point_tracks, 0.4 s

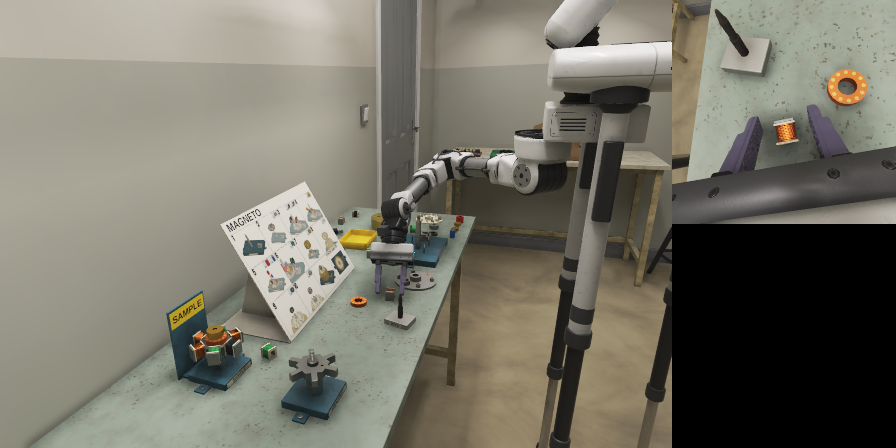R 139 170 1134, -11 93 -35, -97 -3 23, 51. Base. Camera 551, -4 -95 -31
0: (391.8, 244.7, 1.177)
1: (402.5, 289.6, 1.126)
2: (375.2, 287.8, 1.142)
base: (0.000, 0.000, 0.000)

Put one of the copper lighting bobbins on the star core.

0: (391.9, 246.1, 1.178)
1: (394.7, 290.5, 1.132)
2: (382.8, 289.6, 1.139)
